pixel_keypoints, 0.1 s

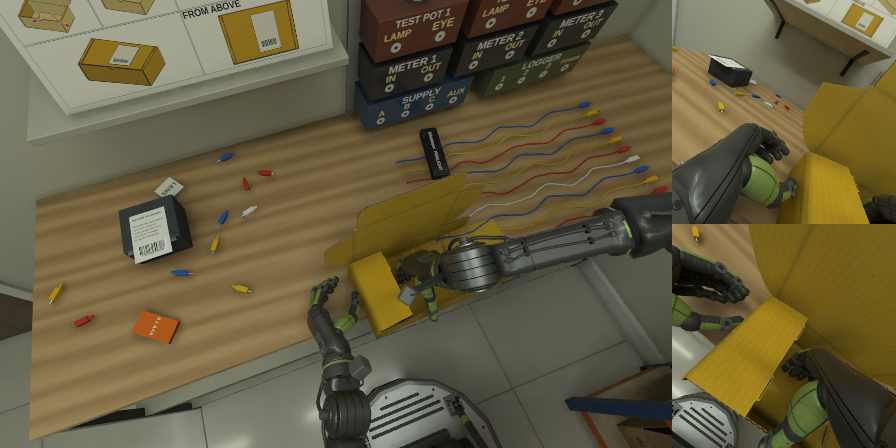R 165 145 711, 10 71 70, -42 -60 68, 91, tips 14 -14 122, 20 92 126, 3 91 125, -12 93 121, -28 93 108. L 20 136 692, 46 -55 70, 86 47 -19, 34, tips 14 -27 123, 21 -76 126, 4 -76 126, -12 -77 122, -28 -79 110. Base. Camera 1539, -1 -43 -90

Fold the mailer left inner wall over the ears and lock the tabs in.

R581550521592632520565583508t501510502i501504500m501506501r500500500l500501500 L490676490529613499493589497t507527501i500500500l500500500 B500500500
